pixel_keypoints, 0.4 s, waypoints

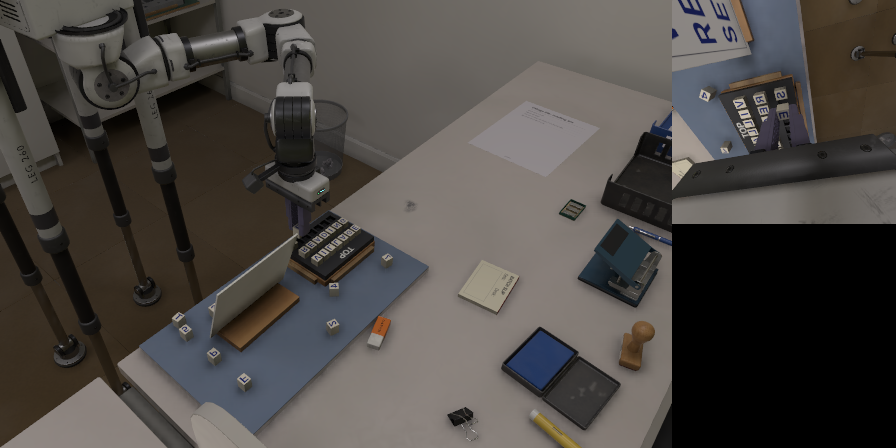R -68 3 1015, -1 76 65, -76 -43 49, 15. Camera 1494, 1 -76 -65

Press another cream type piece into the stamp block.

R460434512466515515459508507
